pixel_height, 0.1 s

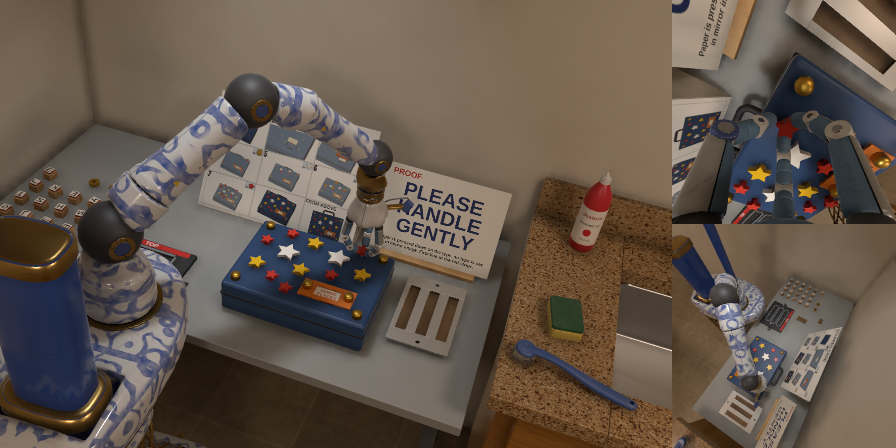R 160 1107 1282, 1 100 3, -33 3 -94, 19, tips 0 -18 146, 15 8 147, -15 8 147. Base. Camera 1215, 6 63 77, 100 -9 0

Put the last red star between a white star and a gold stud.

R362248103500500500485t500503499i495498498m505498498 B500500500
